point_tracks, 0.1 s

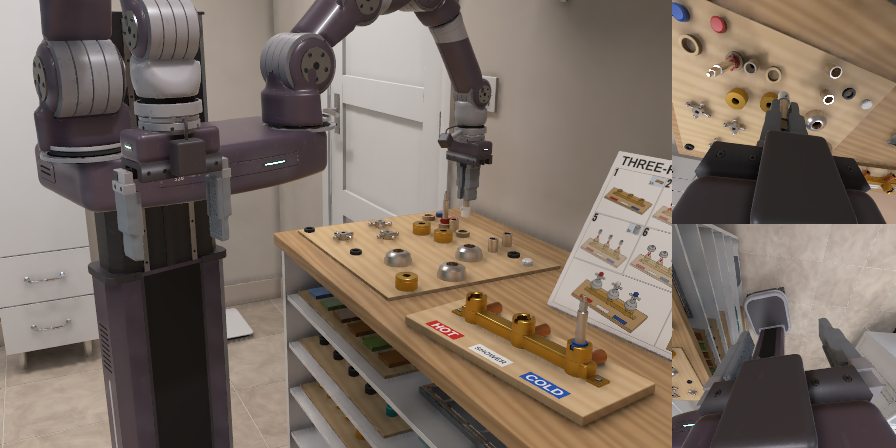R -176 15 758, 0 96 29, -76 19 -62, 94. L 293 -68 1520, 1 96 29, 55 24 -80, 13. Base. Camera 491, -1 -96 -29
0: (169.3, 129.2, 0.723)
1: (221.7, 226.6, 0.793)
2: (128.8, 247.1, 0.723)
10: (468.8, 139.7, 1.485)
11: (471.2, 194.4, 1.506)
12: (460.9, 191.3, 1.533)
base: (0.000, 0.000, 0.000)

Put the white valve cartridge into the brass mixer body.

0: (169.2, 129.4, 0.723)
1: (221.7, 226.7, 0.793)
2: (128.8, 247.4, 0.722)
10: (473.4, 140.0, 1.432)
11: (473.7, 196.1, 1.458)
12: (467.1, 194.3, 1.474)
